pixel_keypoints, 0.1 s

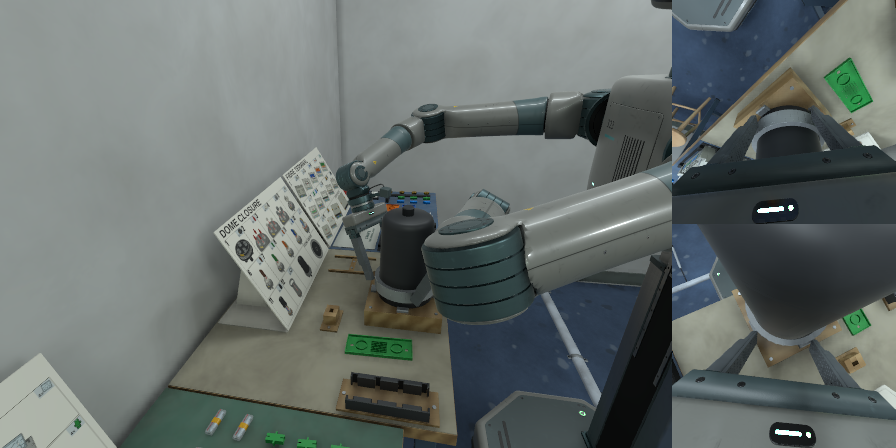R 126 118 962, 32 94 10, -72 31 -62, 98. L 227 159 863, -25 71 66, -73 32 -61, 99. Base. Camera 601, -4 -91 -41

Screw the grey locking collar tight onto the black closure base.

R539500507566554491535573510 L606551492570609511602585489 B500500500
